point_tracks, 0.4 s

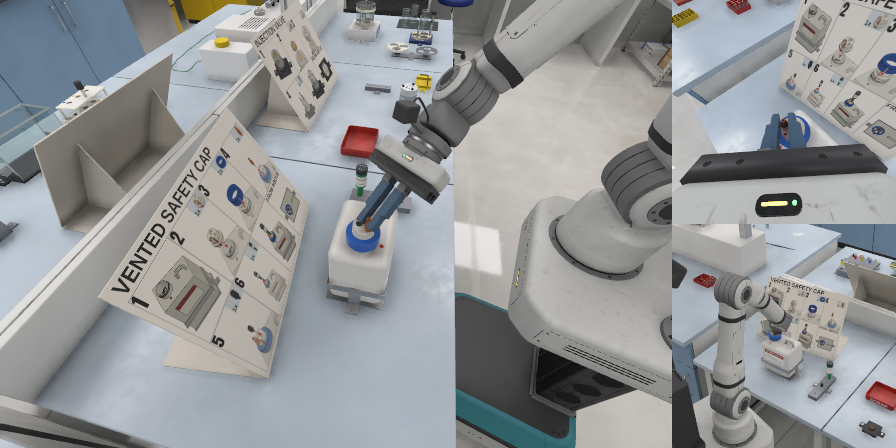R 53 -6 482, -58 79 18, -63 -58 51, 11. Base. Camera 582, 0 -65 -76
0: (417.7, 154.6, 0.461)
1: (375.7, 224.7, 0.474)
2: (362.2, 213.3, 0.490)
base: (0.000, 0.000, 0.000)

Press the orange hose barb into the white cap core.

0: (416.7, 159.0, 0.467)
1: (372.9, 226.0, 0.483)
2: (364.1, 218.7, 0.493)
